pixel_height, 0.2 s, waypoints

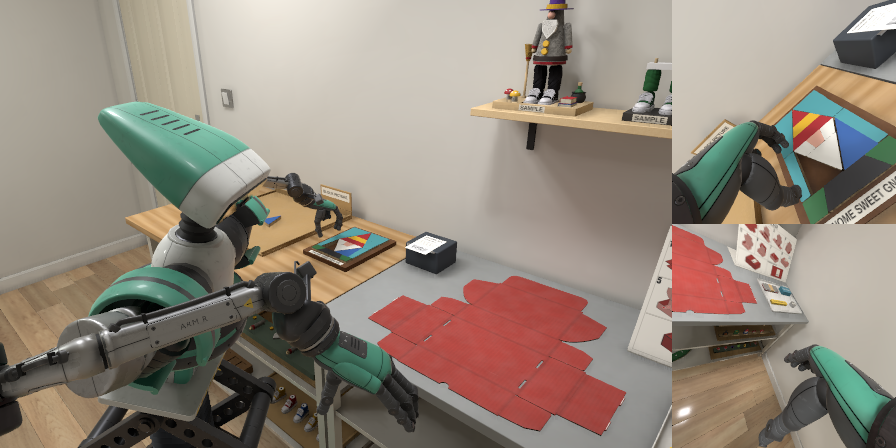R 23 499 514, 0 100 0, 100 0 -8, 96, tips 15 -12 123, 21 106 124, 4 106 125, -13 107 122, -28 104 102. L -47 656 1490, 5 100 7, -78 8 -62, 57, tips 15 -11 124, 24 -83 126, 6 -83 125, -10 -40 67, -21 -39 60. Base. Camera 725, -1 39 92, 100 3 0

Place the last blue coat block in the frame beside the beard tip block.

R364407226 L323227071499466500500t500500500i500500500m500500500r500500500l501500500 B500500500
